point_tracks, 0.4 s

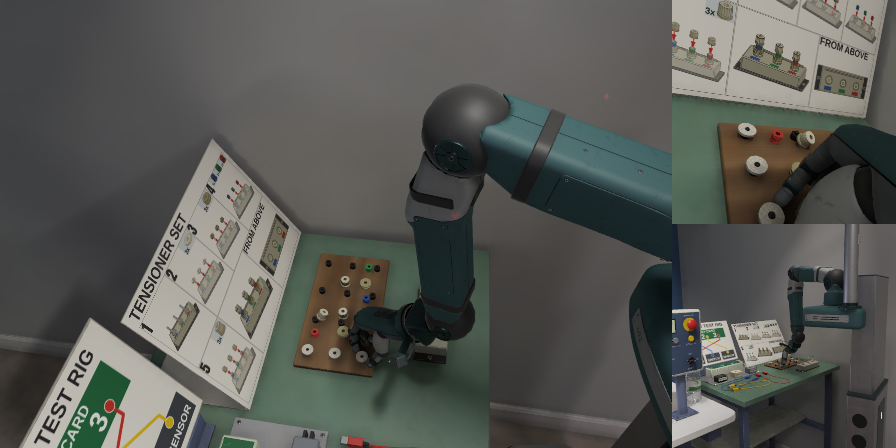R 51 240 1040, -20 77 60, -64 -57 52, 11, tips 15 29 124, 15 67 125, 6 43 74. Camera 1824, -6 -66 -75
0: (378.4, 308.8, 0.968)
1: (368.1, 358.9, 1.032)
2: (357.0, 347.5, 1.048)
3: (0.015, 0.029, 0.124)
4: (0.015, 0.067, 0.125)
5: (0.006, 0.043, 0.074)

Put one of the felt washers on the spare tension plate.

0: (378.3, 308.9, 0.968)
1: (366.7, 357.7, 1.034)
2: (358.2, 348.8, 1.046)
3: (0.015, 0.034, 0.124)
4: (0.015, 0.062, 0.125)
